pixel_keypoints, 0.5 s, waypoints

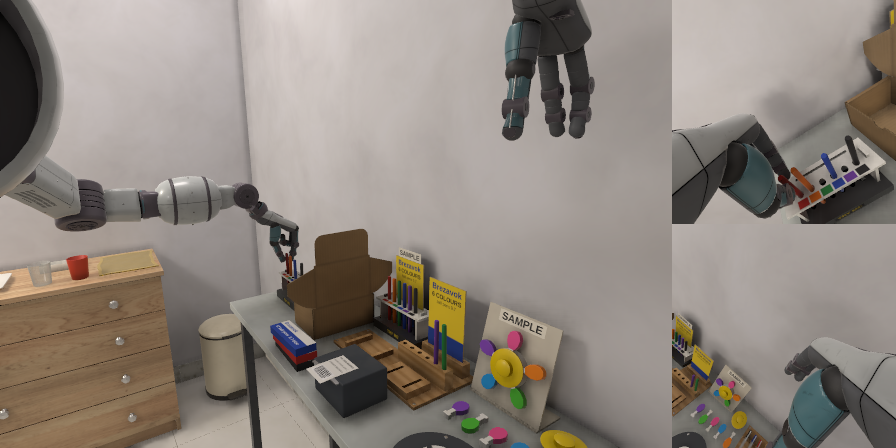R 253 -123 497, 4 98 21, 76 -17 63, 119, tips 21 -14 152, 30 130 154, 6 130 155. L -167 109 1365, 8 98 20, -87 17 -47, 0, tips 21 -43 153, 24 -71 155, 9 -56 79. Base. Camera 542, -4 -98 -21

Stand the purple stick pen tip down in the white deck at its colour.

R710193499 L449461467449516466458513470t500507500i499491499m500501510 B500500500
